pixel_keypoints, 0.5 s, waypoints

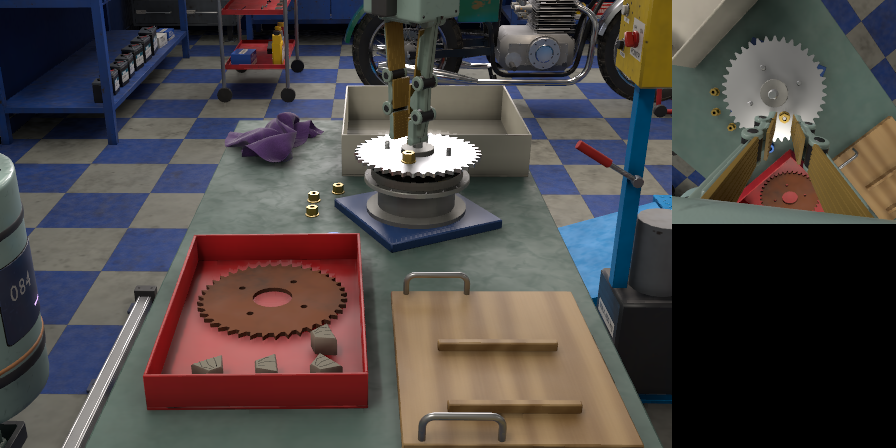R 109 -148 1285, 2 91 41, 62 31 -72, 27. Camera 561, -1 -91 -41

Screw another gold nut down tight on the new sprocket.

R548216537533331524563331546
